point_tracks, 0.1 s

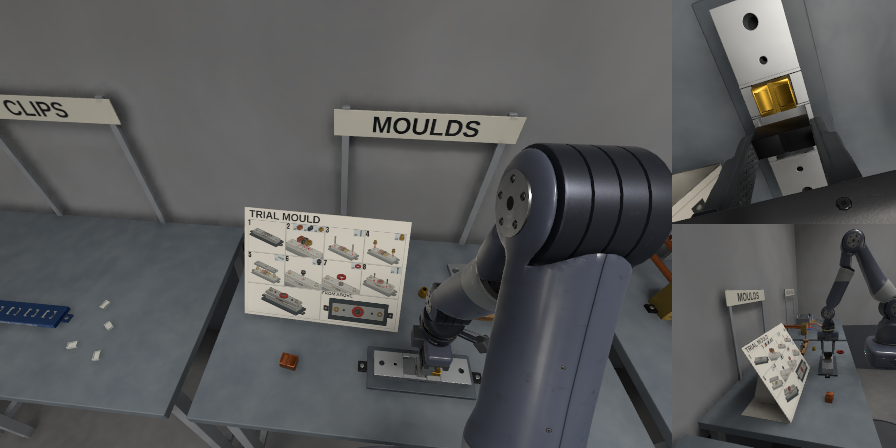R 201 302 716, 0 72 69, -11 69 -72, 45. Base. Camera 796, 0 -72 -69
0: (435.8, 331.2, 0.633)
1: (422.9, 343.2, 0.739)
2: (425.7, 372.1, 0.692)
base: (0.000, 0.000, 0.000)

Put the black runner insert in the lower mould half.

0: (434.9, 333.2, 0.637)
1: (422.2, 346.9, 0.740)
2: (424.8, 371.4, 0.700)
